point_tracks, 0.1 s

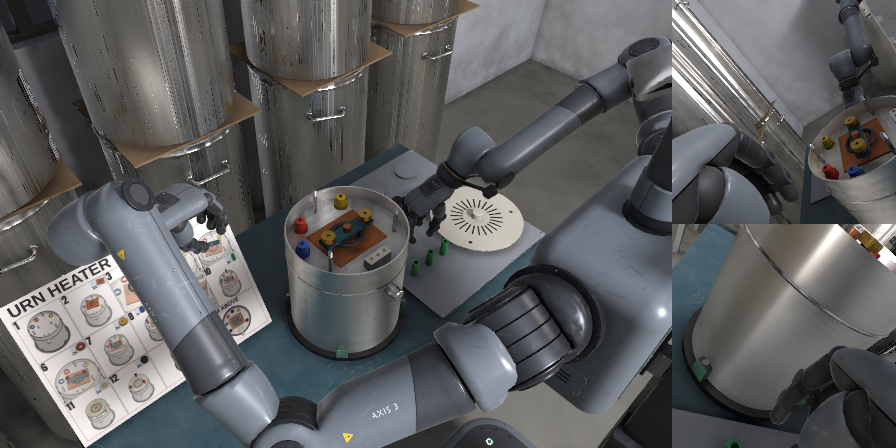R 186 21 1216, 1 71 70, -95 22 -21, 15, tips 17 24 124, 25 68 125, 6 44 75, -13 40 67. L -198 17 860, 18 46 87, -49 81 -33, 20, tips 17 -29 123, 25 -65 125, 6 -65 124, -14 -66 121. Base. Camera 991, 0 -71 -70
0: (425.4, 191.2, 1.132)
1: (426.8, 230.6, 1.220)
2: (412.3, 234.1, 1.212)
3: (0.017, 0.024, 0.124)
4: (0.025, 0.068, 0.125)
5: (0.006, 0.044, 0.075)
6: (-0.013, 0.040, 0.067)
10: (174.6, 195.5, 0.755)
11: (200.5, 244.7, 0.853)
12: (214.9, 223.8, 0.866)
13: (0.017, -0.029, 0.123)
14: (0.025, -0.065, 0.125)
15: (0.006, -0.065, 0.124)
16: (-0.014, -0.066, 0.121)
base: (0.000, 0.000, 0.000)

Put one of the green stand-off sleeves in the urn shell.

0: (423.8, 201.5, 1.150)
1: (424.9, 239.5, 1.238)
2: (410.5, 242.7, 1.231)
3: (0.017, 0.025, 0.124)
4: (0.025, 0.068, 0.124)
10: (174.7, 195.5, 0.755)
11: (200.5, 244.8, 0.853)
12: (215.0, 223.7, 0.867)
13: (0.017, -0.028, 0.124)
16: (-0.015, -0.065, 0.121)
